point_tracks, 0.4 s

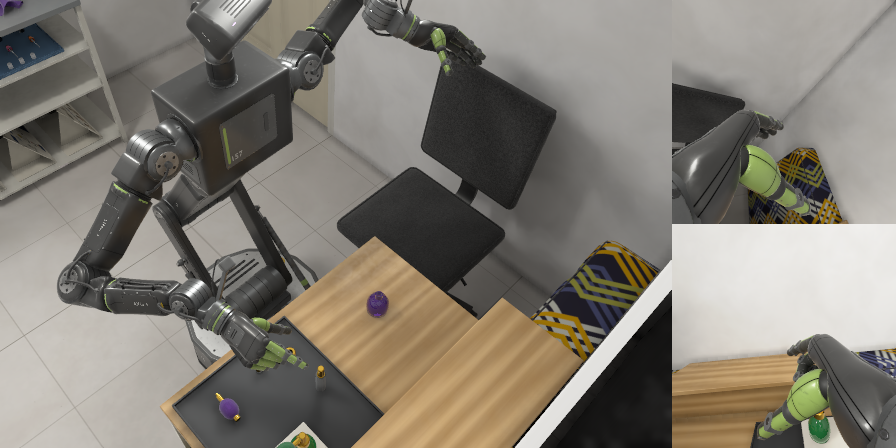R -82 240 1141, 81 33 48, 34 40 -85, 72, tips 15 -12 123, 15 105 124, 6 44 74, -10 40 66, -22 39 60. L 288 -360 1314, 57 82 -12, -72 42 -56, 96, tips 15 12 123, 21 -106 124, 4 -106 125, -13 -107 122, -28 -104 102. Base. Camera 1332, 2 -62 -79
0: (238.0, 331.4, 1.083)
1: (286.7, 333.0, 1.180)
2: (299.8, 360.4, 1.102)
3: (0.015, -0.012, 0.123)
4: (0.015, 0.105, 0.124)
5: (0.006, 0.044, 0.074)
6: (-0.010, 0.040, 0.066)
7: (-0.022, 0.039, 0.060)
10: (432.3, 21.4, 1.329)
11: (447.8, 69.7, 1.282)
12: (478.6, 56.1, 1.347)
13: (0.015, 0.012, 0.123)
14: (0.021, -0.106, 0.124)
15: (0.004, -0.106, 0.125)
16: (-0.013, -0.107, 0.122)
17: (-0.028, -0.104, 0.102)
base: (0.000, 0.000, 0.000)

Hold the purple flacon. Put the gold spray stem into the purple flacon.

0: (230.4, 347.4, 1.123)
1: (276.2, 333.7, 1.225)
2: (287.1, 372.1, 1.168)
4: (0.015, 0.106, 0.124)
7: (-0.021, 0.038, 0.060)
10: (432.2, 21.4, 1.329)
11: (447.7, 69.7, 1.282)
12: (478.6, 56.1, 1.347)
